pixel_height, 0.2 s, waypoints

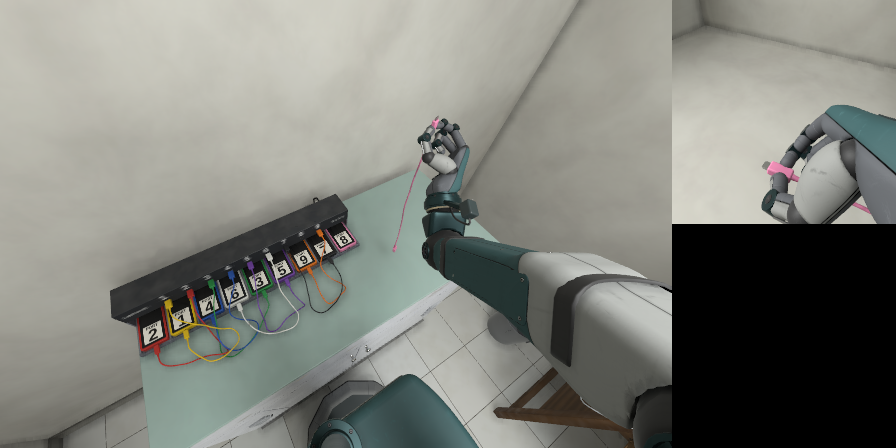R 173 273 419, -55 -53 64, 76 0 65, 1, tips 19 35 106, 18 58 108, 6 46 62. Base. Head 60 55. Camera 784, 0 82 57, 100 0 0

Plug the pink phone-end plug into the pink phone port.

R429122512501500500499t501509495i502490494m500500499 B500500500
